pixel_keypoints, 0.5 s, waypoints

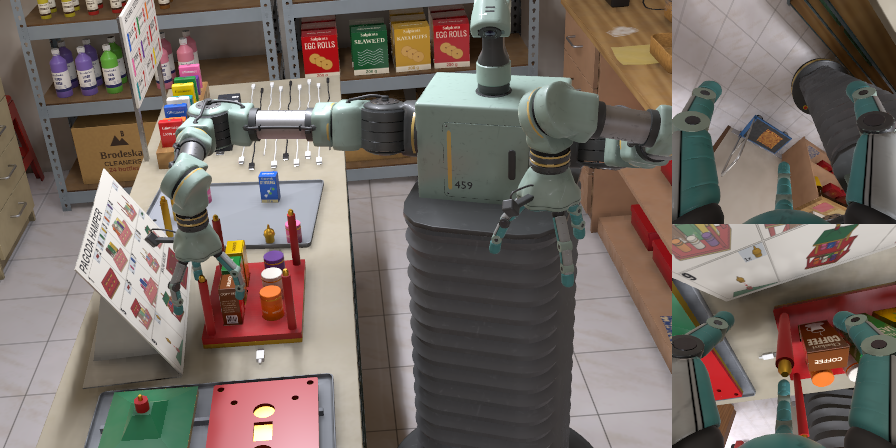R -255 132 1864, 8 87 49, 66 -41 63, 121, tips 0 -69 147, 59 34 147, -59 34 147. L 333 43 1505, 8 87 49, -94 -9 33, 142, tips 0 82 147, 71 -41 147, -71 -41 147. Base. Camera 1124, -8 -87 -49

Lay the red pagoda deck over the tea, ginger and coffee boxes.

R357494489338600488393550491t500500500i501500500m499500500 L710438500 B500500500
